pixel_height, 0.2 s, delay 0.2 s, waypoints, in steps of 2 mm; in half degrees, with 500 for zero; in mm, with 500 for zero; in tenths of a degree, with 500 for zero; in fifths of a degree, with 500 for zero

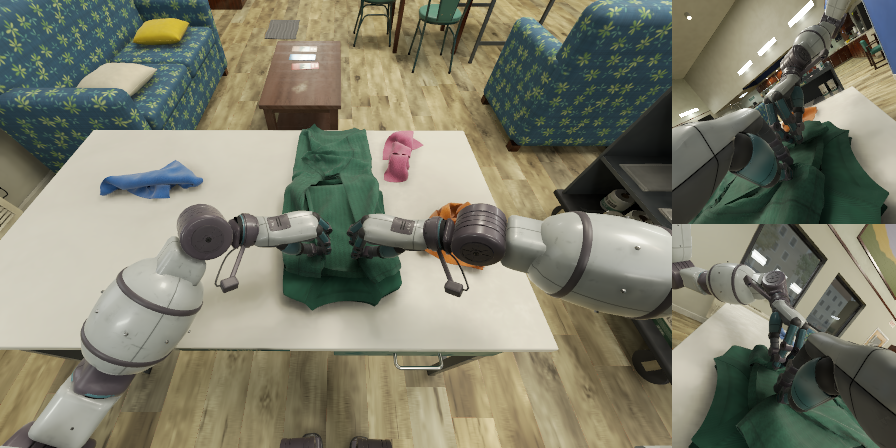R 54 540 301, -39 91 15, -84 -42 34, 0, tips 20 52 153, 31 62 155, 6 64 154. L -36 539 309, 40 91 15, -84 42 -33, 0, tips 22 -50 154, 31 -67 155, 6 -62 155. Base. Head 0 55. Camera 1421, 0 82 57, 100 0 0

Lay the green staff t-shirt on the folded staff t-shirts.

R357250440500500501500t503518493i498488495m500495498 L320248440500500499501t501480493i499514494m501506497 B500500500 E500499
